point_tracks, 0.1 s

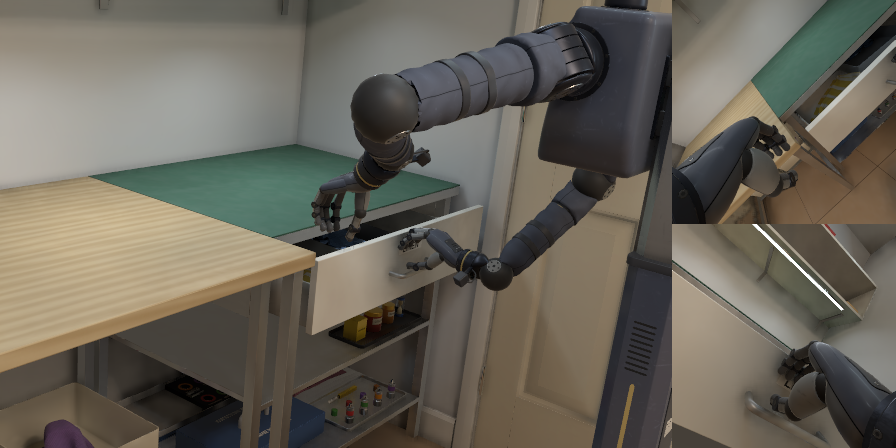R 168 73 1997, -72 30 62, -34 -94 6, 30, tips 15 24 124, 21 70 125, 3 69 126, -13 70 122, -28 72 109. L 12 10 1630, -17 92 35, 64 37 -68, 30, tips 15 -24 124, 21 -69 125, 4 -70 125, -13 -70 121, -27 -72 109. Base. Camera 1336, 9 -95 -28
0: (448.2, 239.7, 1.922)
1: (410.7, 264.6, 1.995)
2: (403.3, 244.2, 1.998)
3: (0.015, 0.024, 0.124)
4: (0.021, 0.070, 0.125)
5: (0.003, 0.069, 0.126)
6: (-0.013, 0.070, 0.122)
7: (-0.028, 0.072, 0.109)
10: (352.1, 168.8, 1.588)
11: (349.8, 233.2, 1.613)
12: (332.9, 223.2, 1.647)
13: (0.015, -0.024, 0.124)
14: (0.021, -0.069, 0.125)
15: (0.004, -0.070, 0.125)
16: (-0.013, -0.070, 0.121)
17: (-0.027, -0.072, 0.109)
base: (0.000, 0.000, 0.000)

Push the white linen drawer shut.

0: (431.7, 235.5, 1.947)
1: (395.4, 260.8, 2.020)
2: (387.9, 240.1, 2.023)
3: (0.015, 0.023, 0.124)
4: (0.022, 0.072, 0.126)
5: (0.003, 0.070, 0.126)
6: (-0.013, 0.070, 0.121)
7: (-0.028, 0.072, 0.110)
10: (351.8, 168.9, 1.588)
11: (349.6, 233.3, 1.613)
12: (332.7, 223.3, 1.647)
13: (0.015, -0.025, 0.124)
17: (-0.028, -0.072, 0.110)
